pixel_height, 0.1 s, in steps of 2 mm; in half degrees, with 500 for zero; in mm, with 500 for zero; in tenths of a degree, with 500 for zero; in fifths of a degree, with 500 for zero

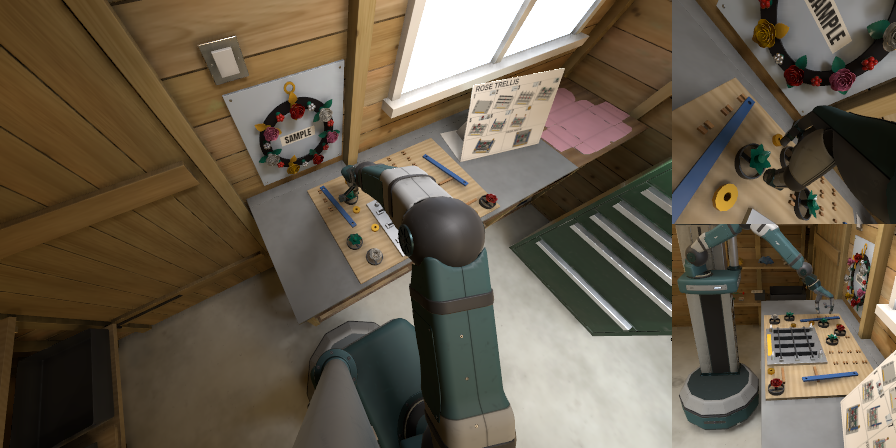R 61 692 510, 18 98 7, -42 1 91, 28, tips 15 17 124, 15 76 125, 6 44 74. Base. Head 63 63. Camera 1585, 0 89 46, 100 0 0

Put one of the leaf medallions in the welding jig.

R351189439502499500501t500500500i500500500m500500500 B500500500
